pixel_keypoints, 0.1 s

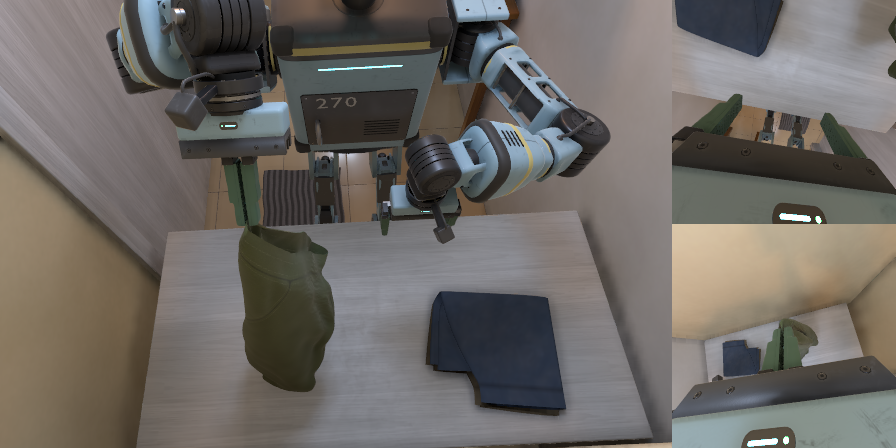R -102 -12 517, 5 91 41, -100 3 5, 3. L 155 6 868, 3 46 89, -100 5 1, 110. Base. Camera 1153, -3 -46 -89

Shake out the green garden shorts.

R397327495424484493402484498 L587455500
